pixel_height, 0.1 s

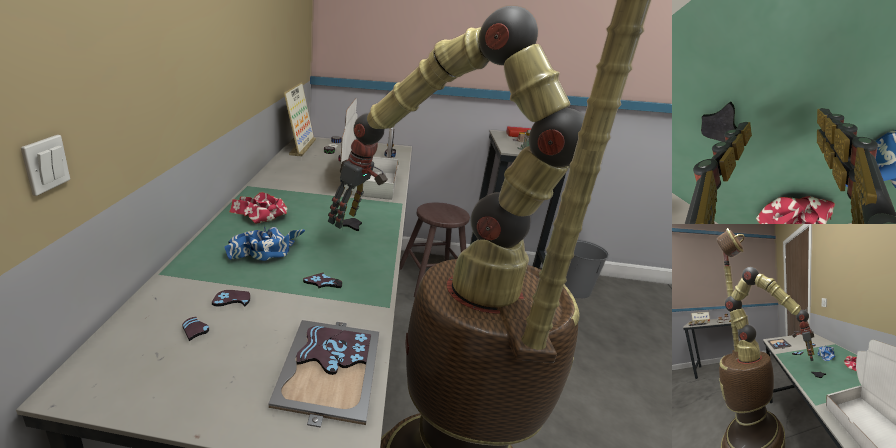R 54 568 1248, -17 98 13, -58 0 -81, 79. Base. Camera 653, 2 43 90, 100 -5 0

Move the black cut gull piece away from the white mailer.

R349209078501537508500
